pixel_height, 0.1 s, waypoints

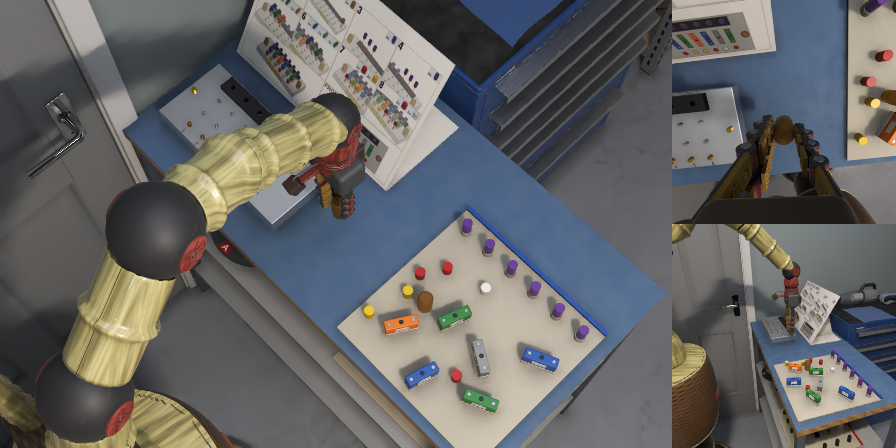R -37 1531 703, 1 100 0, 63 -1 -78, 25. Camera 1658, -3 92 40, 100 3 0

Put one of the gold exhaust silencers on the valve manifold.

R313186124501501501475
